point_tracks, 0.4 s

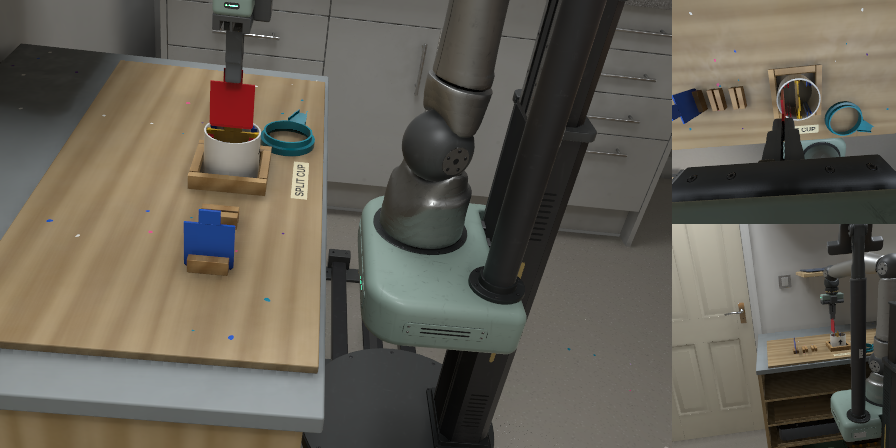R -138 -206 969, -12 83 55, 0 -55 83, 2. Camera 569, 12 -82 -55
0: (236.6, -19.5, 0.903)
1: (231.9, 73.7, 0.960)
2: (233.9, 67.6, 0.978)

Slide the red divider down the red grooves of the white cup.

0: (236.8, -14.1, 0.913)
1: (232.3, 77.4, 0.971)
2: (234.0, 71.8, 0.988)
